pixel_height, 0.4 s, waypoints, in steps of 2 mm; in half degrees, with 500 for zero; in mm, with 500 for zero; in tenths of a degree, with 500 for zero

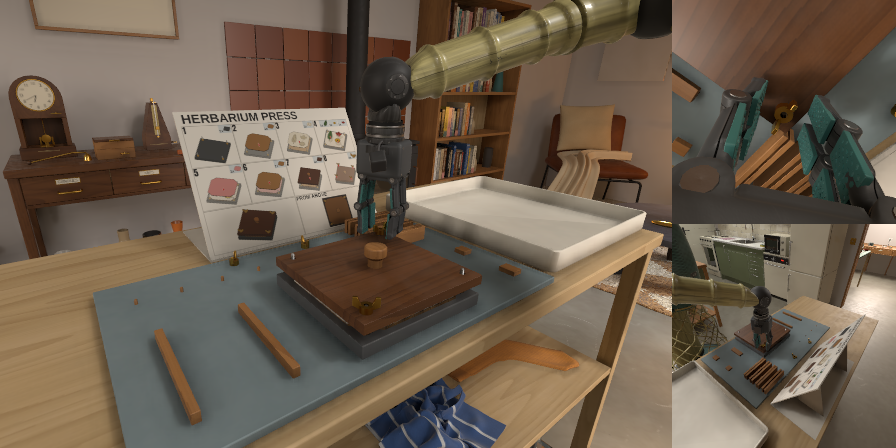R 83 232 649, 1 100 1, -86 0 51, 42. Base. Camera 1140, 0 34 94, 100 -1 0

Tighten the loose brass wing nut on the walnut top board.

R380222454499407499500 B500500500
